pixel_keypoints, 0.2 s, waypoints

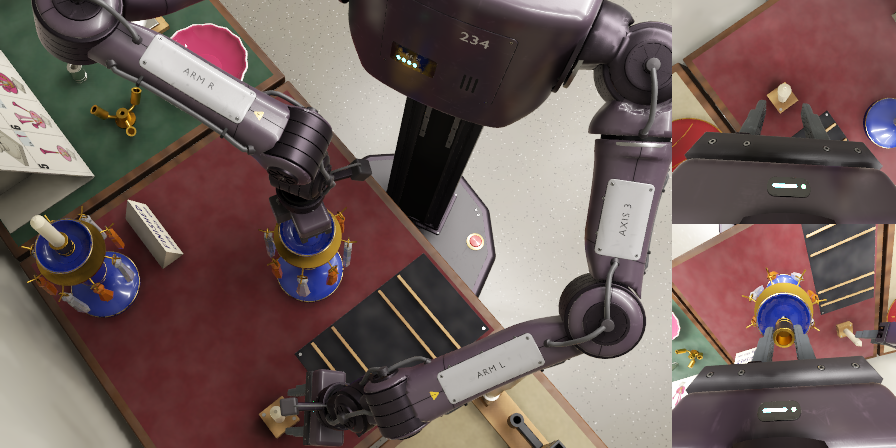R -50 -4 1164, -1 33 95, 39 87 -30, 27. L -67 308 1225, -51 26 82, 4 -94 32, 50. Base. Camera 1387, 2 -33 -95

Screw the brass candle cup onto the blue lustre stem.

R468453503468486499472503506 L496771500460745500457811500
